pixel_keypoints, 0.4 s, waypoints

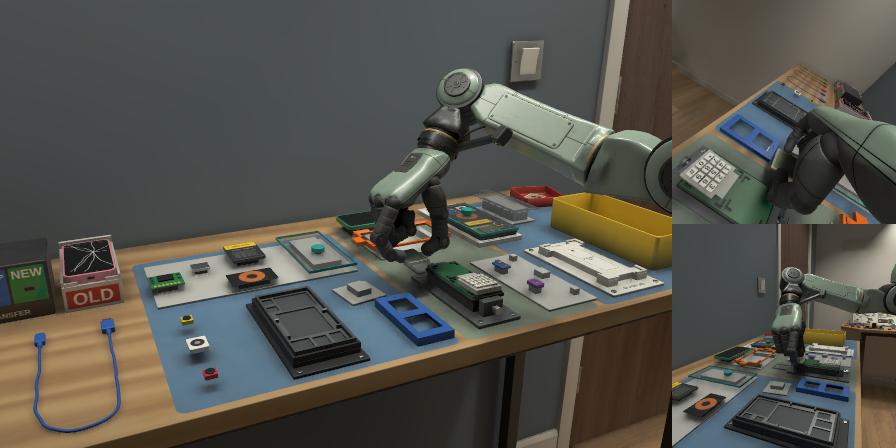R 113 53 910, 8 98 18, -89 15 -43, 16, tips 22 31 129, 24 80 131, 8 52 78, -13 50 70. Base. Camera 408, -1 -94 -33

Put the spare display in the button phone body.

R610440509621556503609561511t500508497i501491497m500501499r500503498 B500500500
